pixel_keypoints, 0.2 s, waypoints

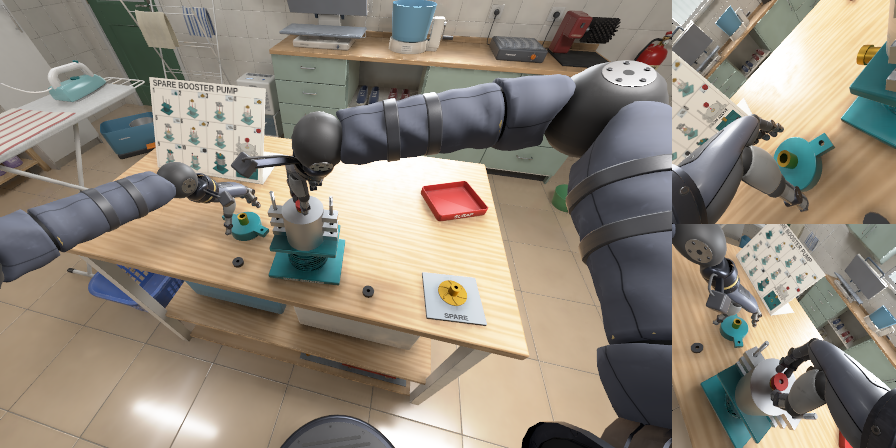R -71 -45 552, -1 68 74, -33 -70 64, 26, tips 15 26 124, 24 66 126, 7 67 126, -10 40 66, -21 39 59. L -260 -21 735, 0 68 74, -45 66 -60, 96, tips 15 12 123, 21 -105 124, 4 -106 125, -13 -106 122, -27 -101 104. Base. Head -6 48. Camera 587, 0 -67 -74

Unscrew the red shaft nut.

R458392500463475504467457496t500504500i500493500m500494500l500500500 L394437499392508500420469499t500500500i501500500m500500500r500501500l499497498 B500500500 E504499
